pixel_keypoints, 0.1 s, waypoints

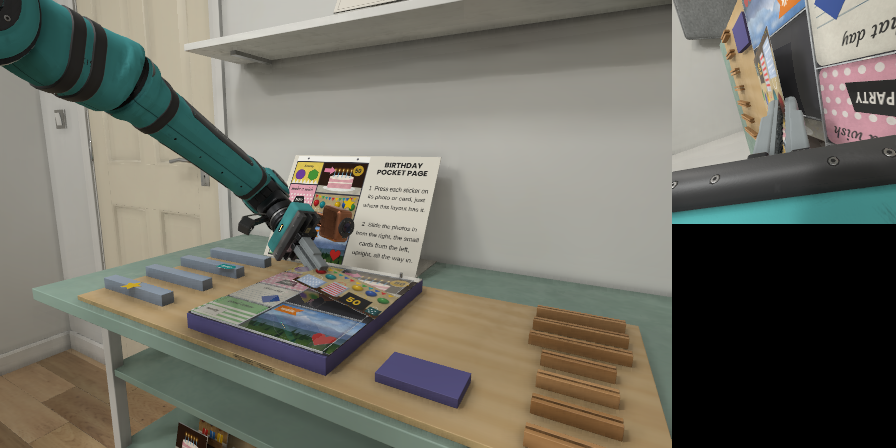R -32 78 722, 53 65 -55, -49 76 42, 5. Camera 288, 0 -98 -19

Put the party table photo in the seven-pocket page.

R451502500487556498476578506
